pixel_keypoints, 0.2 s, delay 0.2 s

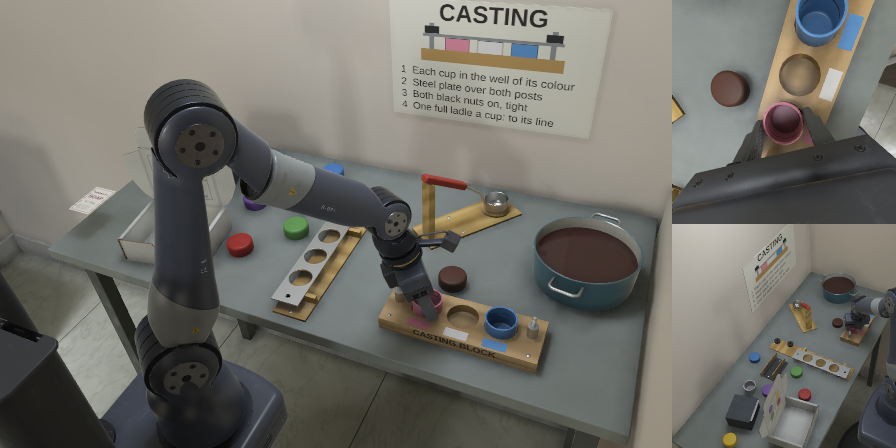R 161 137 1057, 40 68 61, 14 62 -78, 55. Base. Camera 824, -10 -77 -62

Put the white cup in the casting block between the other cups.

R567545498583585502595637493 B500500500
